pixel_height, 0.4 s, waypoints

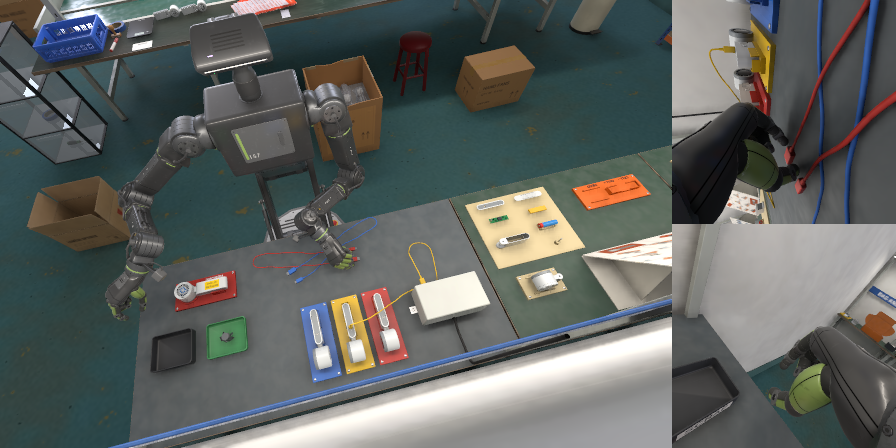R -663 876 216, -14 92 -37, -66 -37 -65, 16, tips 15 25 124, 15 69 125, 6 43 74, -10 40 66, -22 40 59. L -24 1030 430, 70 71 10, -14 0 99, 16, tips 14 -25 125, 15 -68 125, 6 -44 75, -10 -40 66, -21 -39 59. Base. Camera 1043, -6 87 49, 100 7 0

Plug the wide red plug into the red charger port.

R133311167500500500499t500500500i500500500m500500500r500500500l500500500 L349258012500500500491t501493499i501506500m500500500r500499500l500500500 B500500500
